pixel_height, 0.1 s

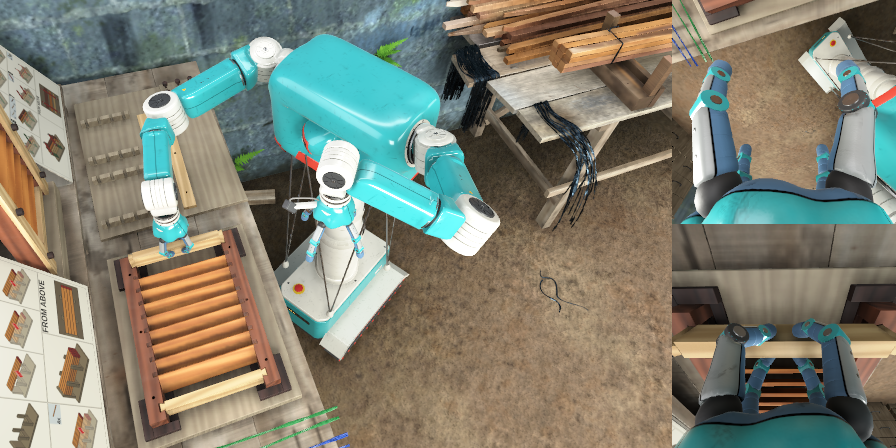R -342 1161 751, -1 100 0, 91 1 -41, 28, tips 0 -20 123, 21 0 123, 0 21 122, -22 0 123. L 46 910 630, 0 100 0, -79 0 61, 126, tips 0 73 123, 73 0 123, 0 -73 123, -73 0 123. Base. Camera 1253, 5 81 58, 100 -6 0

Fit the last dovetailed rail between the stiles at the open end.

R176246087500500500485t500512494i487502494m503484492r517502492 L331233343 B500500500
